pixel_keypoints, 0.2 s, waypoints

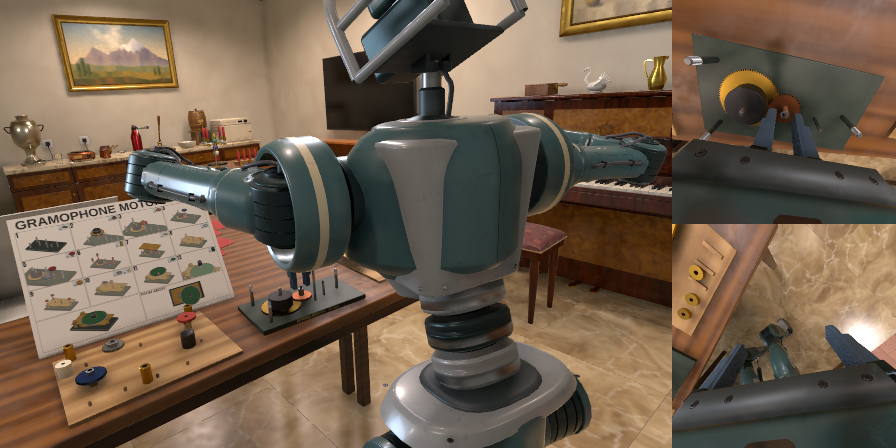R 376 -26 1061, 7 96 27, 100 -5 -7, 110. L -85 137 1013, 7 96 28, 85 -20 49, 22. Base. Camera 1272, -6 -96 -28

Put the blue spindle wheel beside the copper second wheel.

R651411500 L452493480465563483446571479 B500500500
